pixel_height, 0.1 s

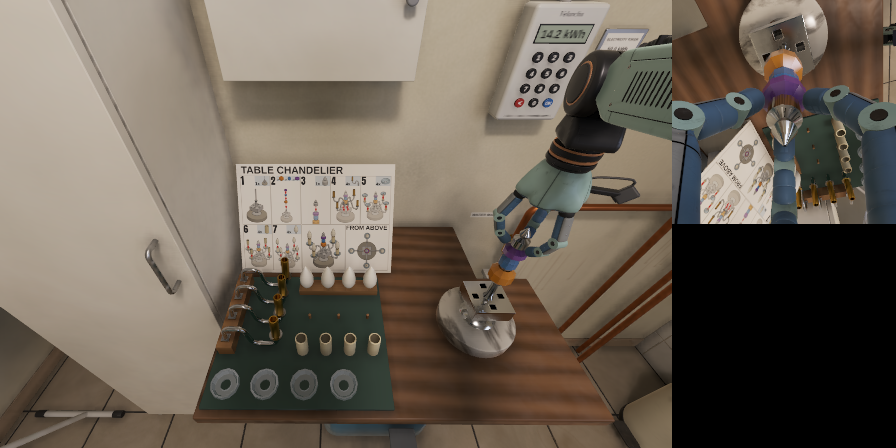R 330 349 360, 0 100 0, -75 -1 -67, 33, tips 0 -25 147, 21 12 147, -21 12 147. Base. Head 0 41. Camera 636, 0 66 75, 100 0 0

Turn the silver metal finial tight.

R521238287500489500500t500501500i500500499m500500500 B500500500
